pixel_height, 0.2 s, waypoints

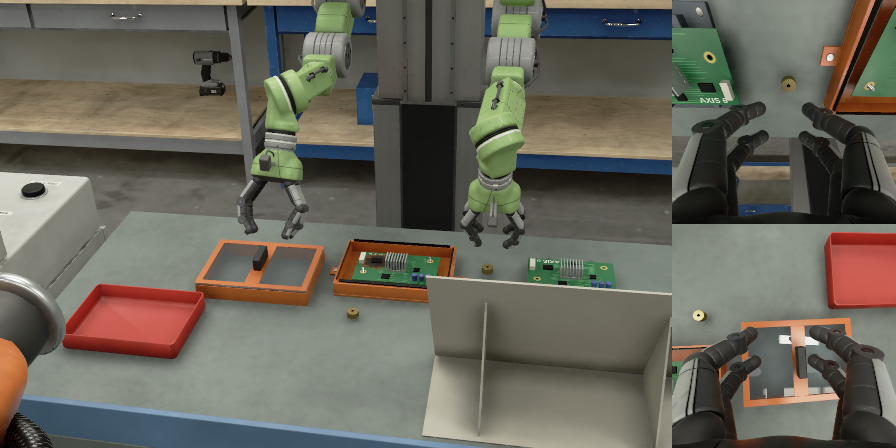R -163 783 1340, -17 88 -44, -97 -7 23, 55, tips 19 -36 146, 18 36 147, -18 36 146, -18 -36 146. L 259 836 1371, 6 95 30, -98 0 22, 38, tips 19 26 147, 18 -28 146, -18 -26 147, -18 26 147. Base. Camera 917, -3 50 86, 100 5 0

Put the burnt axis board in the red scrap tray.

R297228132499499498501t500500500i500500500m500499500r500501500 L512228104486499503518t500510500i500492500m500490500r500510500 B500500500
